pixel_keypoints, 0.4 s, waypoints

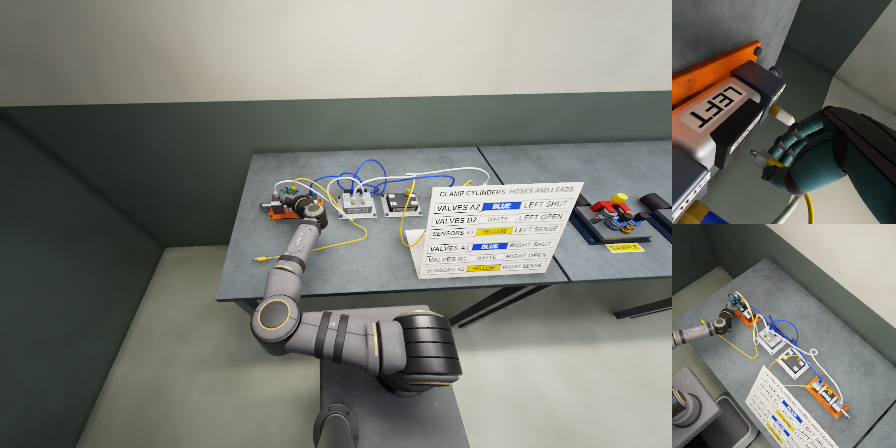R -159 -120 815, 3 -58 81, -100 -2 2, 8, tips 14 27 104, 20 48 105, 5 47 105. Base. Camera 1544, 0 -59 -81

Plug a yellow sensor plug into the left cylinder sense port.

R448475502458450503453450503t501515495i499493498m500494497 B500500500
